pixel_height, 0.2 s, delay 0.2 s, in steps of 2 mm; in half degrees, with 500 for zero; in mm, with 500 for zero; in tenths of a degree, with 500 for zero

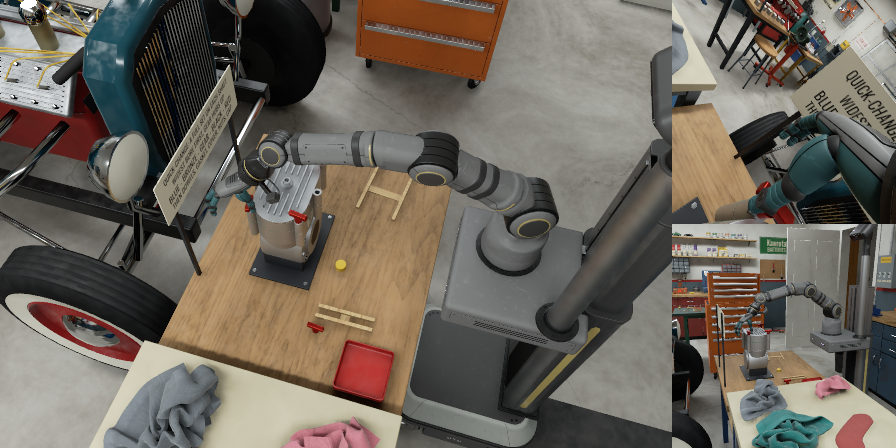R -229 1016 731, -6 100 -1, -100 -6 -7, 74, tips 13 -8 103, 20 78 106, 5 79 105. Base. Camera 2028, 1 83 56, 100 -1 0

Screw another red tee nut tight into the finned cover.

R222204506500500500490t503511501i500500500m500500500 B500500500
